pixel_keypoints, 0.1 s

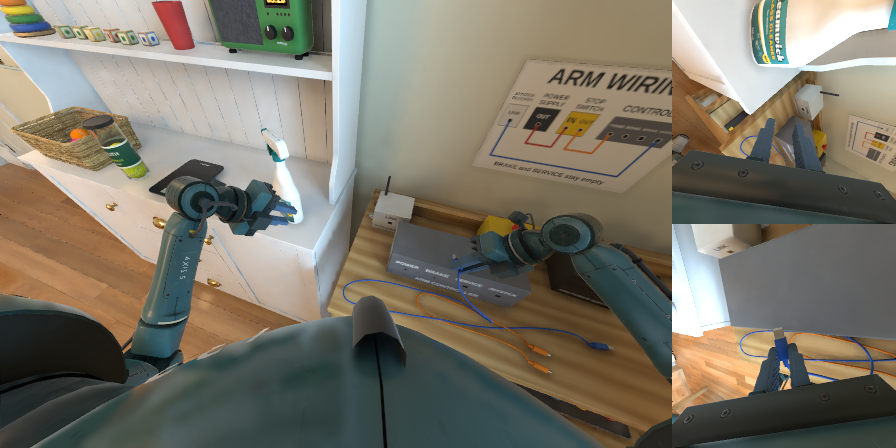R 295 101 531, -42 42 81, 88 39 25, 14. L -117 -20 534, 54 11 83, 63 -70 -32, 26. Base. Camera 611, 0 -66 -75

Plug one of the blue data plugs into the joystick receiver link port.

R640528522594552528600557519 L406473500456476500445496500 B500500500
